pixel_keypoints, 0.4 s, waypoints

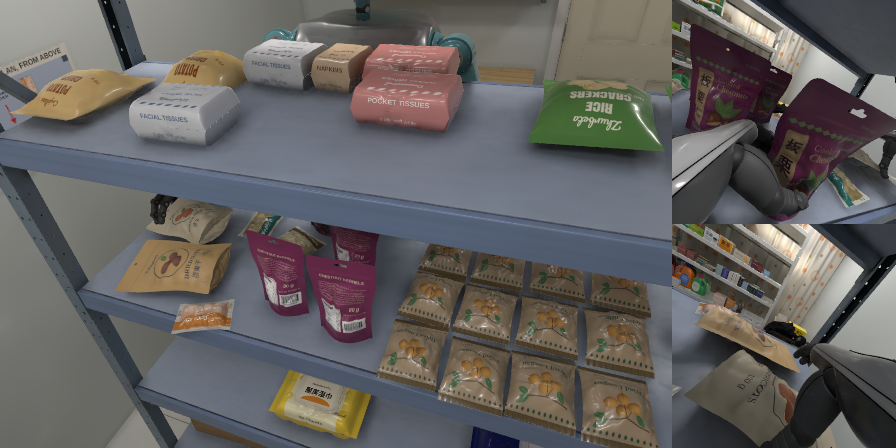R -351 -25 1126, 13 92 37, -63 36 -68, 96, tips 15 -36 106, 21 130 107, 4 130 108. L -14 -22 1071, -82 17 55, 36 -59 72, 53, tips 15 -13 125, 21 -81 126, 4 -80 126. Base. Camera 1814, -8 -79 -61

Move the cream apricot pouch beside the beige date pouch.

R341438510377486516340521524t500505506i500494506m501493506 L538469499500470502487500497t500502500i500499500m500497500 B500500500
